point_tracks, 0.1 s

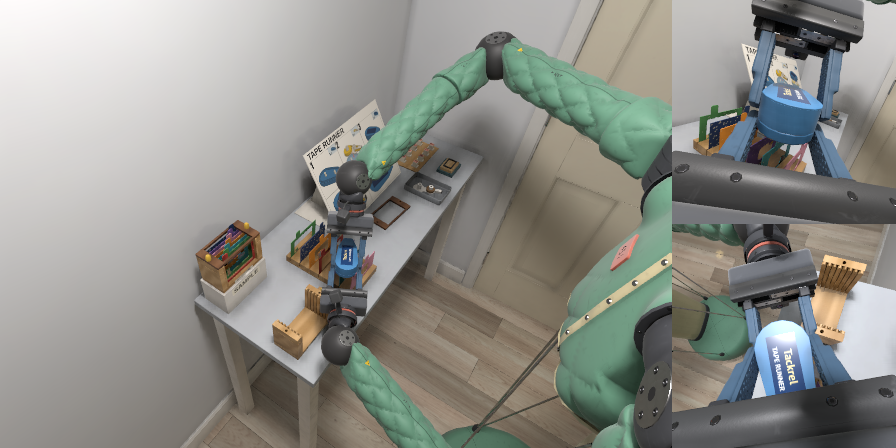R 27 92 1089, -8 97 24, -100 -8 1, 56. L 25 116 1108, 7 -76 65, 100 8 -2, 56. Camera 1048, 4 -70 -71
0: (349.9, 213.3, 1.060)
1: (360.8, 260.9, 1.088)
2: (330.6, 258.3, 1.089)
10: (342.0, 309.6, 1.030)
11: (359.7, 269.4, 1.107)
12: (330.1, 266.9, 1.108)

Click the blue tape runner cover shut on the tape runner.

0: (349.8, 213.0, 1.059)
1: (358.9, 260.4, 1.088)
2: (332.5, 258.2, 1.089)
10: (342.2, 310.2, 1.032)
11: (357.9, 270.2, 1.110)
12: (332.2, 268.0, 1.112)
